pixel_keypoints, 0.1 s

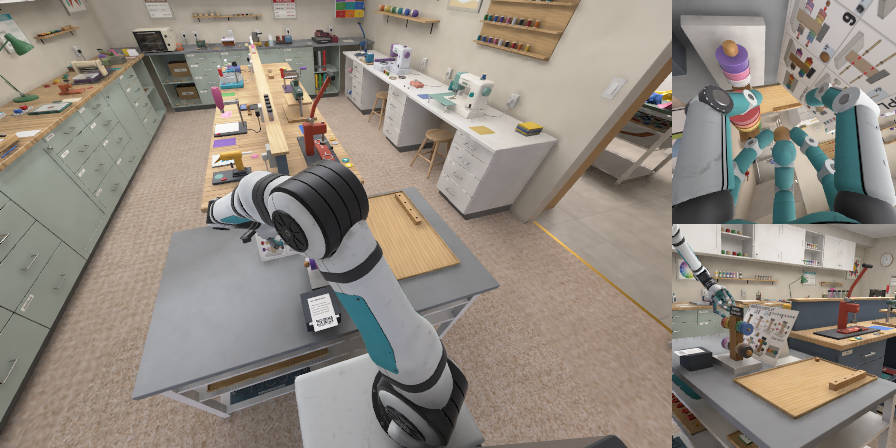R -149 9 812, 55 14 82, 33 -94 -7, 44, tips 0 -53 147, 50 -17 147, 9 13 149, 13 -17 94, -21 -6 147. Base. Camera 843, 0 -70 -71

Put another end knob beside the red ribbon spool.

R423516489450529492456508485t500500500i500500500m497497498r500500500l503501499
